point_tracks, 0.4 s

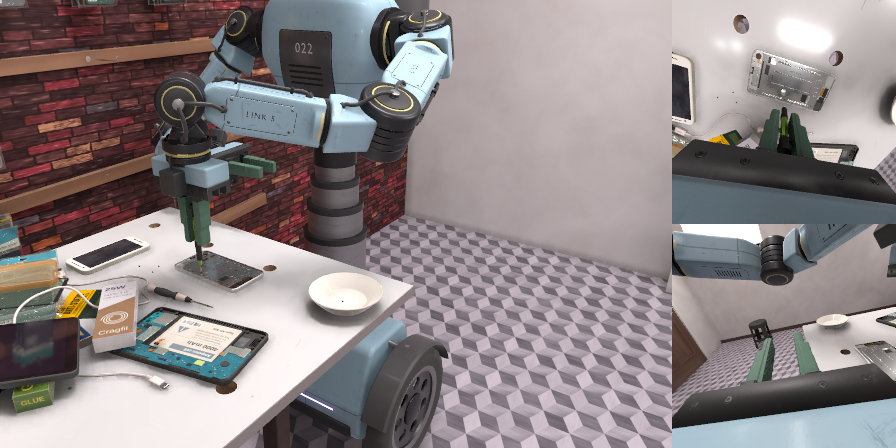R -136 -102 1022, 84 21 -50, -54 34 -77, 28. L -214 16 846, 0 92 40, 84 21 -49, 14. Camera 427, 0 -92 -39
0: (214.9, 158.7, 1.082)
1: (270.3, 164.8, 1.041)
2: (253.7, 171.7, 1.004)
10: (188.0, 158.5, 0.798)
11: (204.5, 236.1, 0.837)
12: (188.5, 231.1, 0.854)

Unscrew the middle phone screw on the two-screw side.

0: (215.0, 158.8, 1.082)
1: (270.4, 164.9, 1.041)
2: (253.7, 171.8, 1.004)
10: (188.7, 158.6, 0.798)
11: (196.3, 236.3, 0.837)
12: (198.2, 230.9, 0.855)
